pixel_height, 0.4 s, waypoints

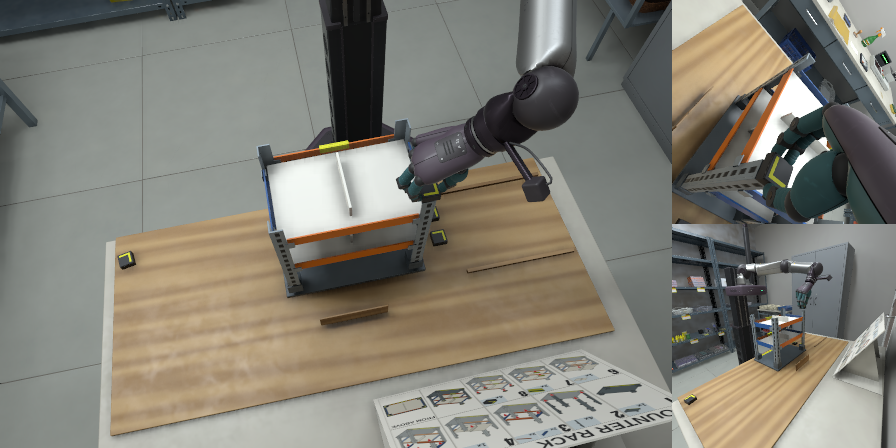R 113 675 421, -4 98 19, -98 0 -19, 26, tips 16 24 125, 24 65 126, 6 65 125, -10 43 56, -22 42 51. Base. Camera 992, -5 88 47, 100 5 0

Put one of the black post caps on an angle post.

R427189314500500500485t500510498i499495498m500495498r500500500l501500500 B500500500
